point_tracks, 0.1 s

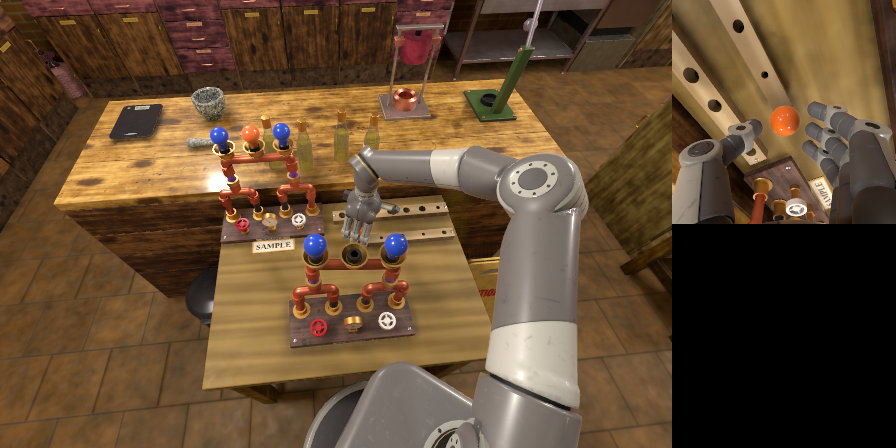R 84 12 996, 0 57 82, -41 75 -52, 59, tips 0 -42 176, 30 39 178, 0 40 178, -30 39 178. Base. Head 32 55. Camera 923, 0 -57 -82
0: (363.3, 203.8, 0.897)
1: (365.0, 217.7, 1.016)
2: (356.2, 236.0, 0.976)
3: (0.000, -0.042, 0.176)
4: (0.030, 0.039, 0.178)
5: (0.000, 0.040, 0.178)
6: (-0.030, 0.039, 0.178)
base: (0.000, 0.000, 0.000)
head: (0.563, 0.965)

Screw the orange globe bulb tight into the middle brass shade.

0: (362.9, 207.4, 0.912)
1: (364.5, 220.7, 1.031)
2: (355.9, 238.7, 0.990)
3: (0.000, -0.041, 0.176)
4: (0.030, 0.040, 0.178)
head: (0.561, 0.965)
